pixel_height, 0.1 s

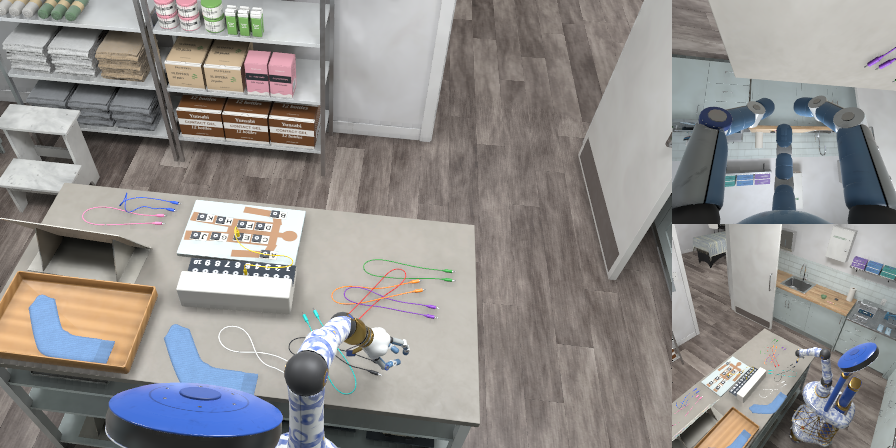R 209 1618 866, 68 73 5, 31 -35 89, 24, tips 0 -20 147, 18 10 147, -18 10 147. Base. Camera 1796, 1 76 65, 100 -1 0

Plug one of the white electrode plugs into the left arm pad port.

R376352166466479502501t500499500i500500500m501500500 B500500500
